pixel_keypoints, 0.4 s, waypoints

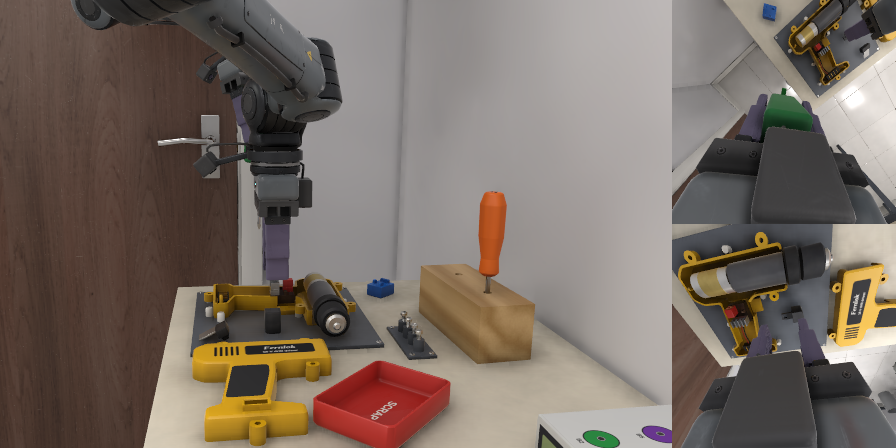R -79 54 830, -2 98 20, 18 19 -96, 40. L -119 -148 1036, 22 97 -3, -64 12 -76, 46. Base. Camera 297, 2 -98 -19

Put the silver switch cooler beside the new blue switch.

R431427583429544578433560583 L411258501414364504439363497 B500500500
